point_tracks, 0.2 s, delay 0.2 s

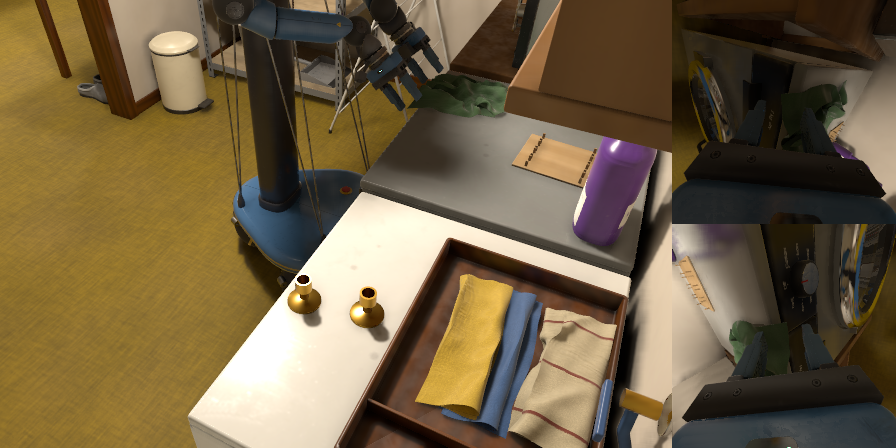R 193 -330 1489, 63 74 24, -63 31 71, 50. L 272 -433 1603, 63 74 23, 63 -31 -71, 50. Base. Camera 1610, 0 -74 -67
0: (380.0, 62.7, 1.461)
1: (417.1, 93.0, 1.464)
2: (398.1, 105.2, 1.514)
10: (404.7, 37.7, 1.575)
11: (439.1, 65.8, 1.578)
12: (420.8, 78.1, 1.628)
base: (0.000, 0.000, 0.000)

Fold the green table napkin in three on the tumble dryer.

0: (380.5, 63.3, 1.462)
1: (417.7, 93.3, 1.464)
2: (398.9, 105.7, 1.514)
10: (405.7, 38.2, 1.576)
11: (440.1, 66.1, 1.579)
12: (421.9, 78.4, 1.629)
